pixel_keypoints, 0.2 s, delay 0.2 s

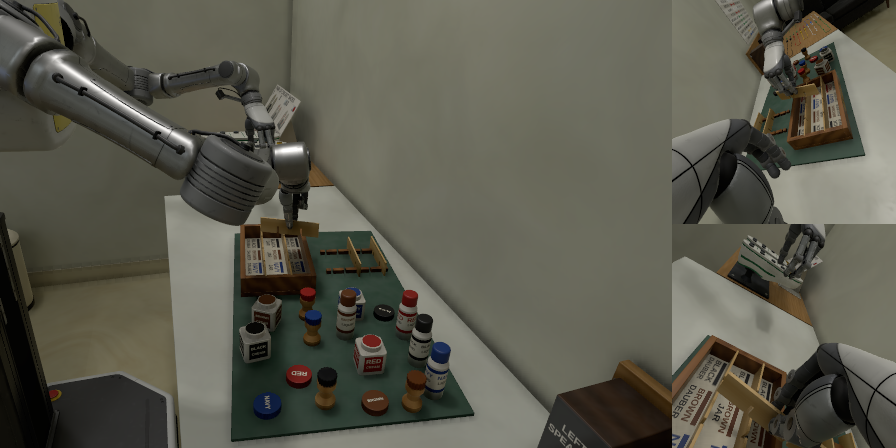R -115 -6 1165, -6 88 47, 5 -47 88, 0, tips 17 43 135, 26 59 135, 7 58 136, -11 47 60. L -241 -219 1412, -8 90 43, -63 -37 68, 60, tips 12 -13 134, 26 -89 136, 7 -89 135, -11 -44 71. Base. Camera 636, 7 -90 -43

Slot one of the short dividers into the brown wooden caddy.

R440445503439513501439504506t501512496i499495498m499494498r500499500 L422335500414387502429399498t500500500i500500500m500500500r500500500 B500500500
